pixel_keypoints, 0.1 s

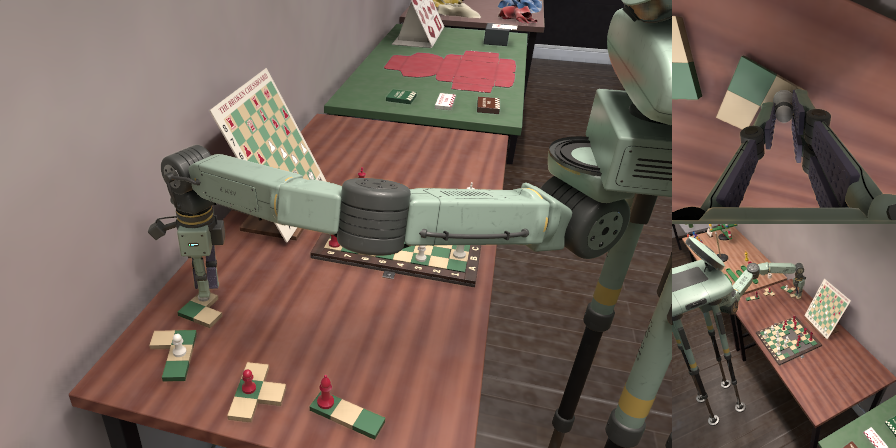R -251 116 1116, -1 85 53, -4 -53 85, 15. Base. Camera 731, 1 -85 -53

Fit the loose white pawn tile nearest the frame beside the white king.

R361504496368588502369579490
